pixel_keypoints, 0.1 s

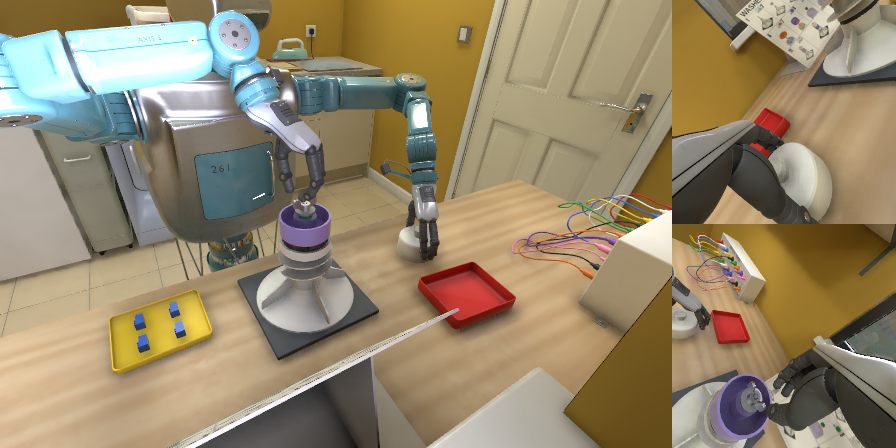R -61 -57 546, -5 83 55, 82 35 -45, 20, tips 15 29 125, 24 64 126, 6 64 125. L 201 39 832, -3 83 56, -16 -56 81, 96, tips 15 13 123, 22 -106 124, 4 -106 125. Base. Camera 1328, 4 -83 -56

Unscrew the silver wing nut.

R461335499453442498470452502t500500500i500500500m501501500 L589450489t501499500i500500500m500499500 B500500500
